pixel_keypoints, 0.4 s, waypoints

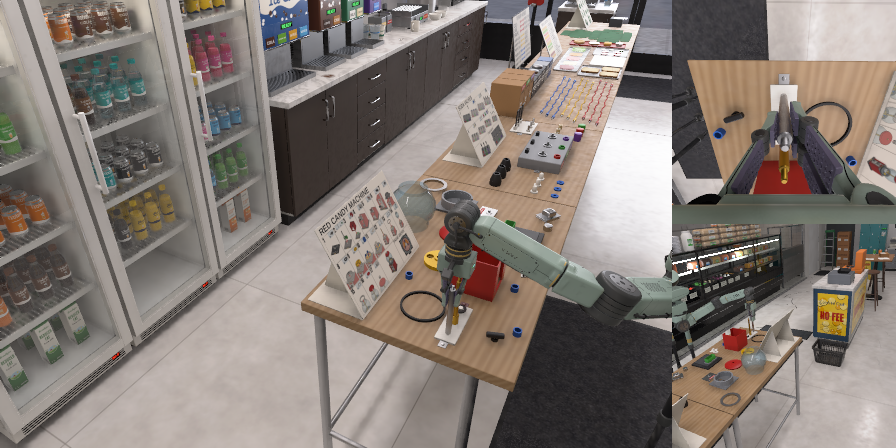R 303 194 1294, 2 85 53, -86 -25 44, 14. Base. Camera 998, -3 -85 -53

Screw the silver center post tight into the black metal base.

R639544476638603479628599476 B500500500
